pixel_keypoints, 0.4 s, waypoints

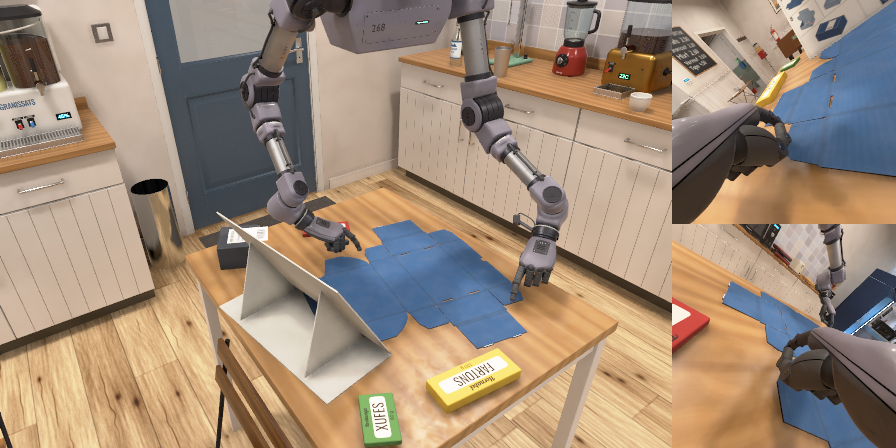R 6 87 1412, 24 84 48, 96 -16 -21, 0, tips 32 78 95, 26 110 121, 5 40 64, -11 37 59, -27 36 55. L 479 167 1243, -7 93 35, 52 -27 81, 0, tips 33 -78 94, 26 -110 122, 5 -40 64, -11 -38 59, -27 -36 55. Base. Camera 810, -4 -86 -51

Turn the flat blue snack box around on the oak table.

R493502507t500500500i500500500m500500500r500500500l500500500 L694546502685608502684612502t500500500i501500500m500500500r500500500l500500500
